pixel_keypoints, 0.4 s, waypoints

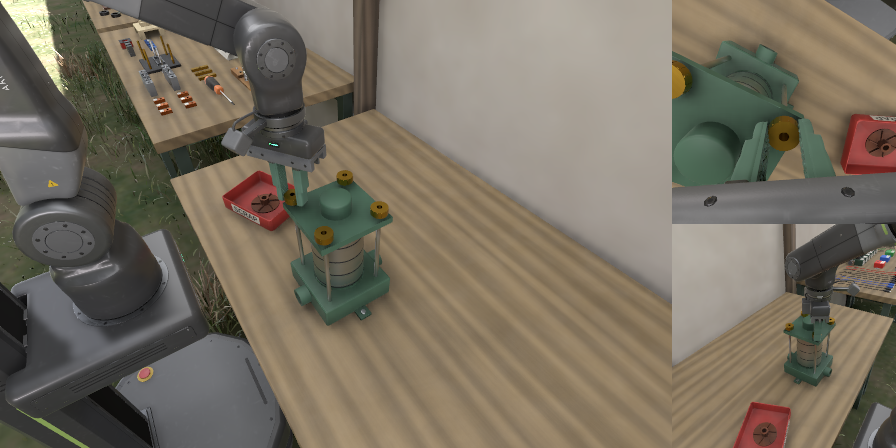R -70 -48 607, 4 72 69, -90 -28 34, 25. Camera 604, -4 -72 -70

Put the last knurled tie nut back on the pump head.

R445357504464470487448442519
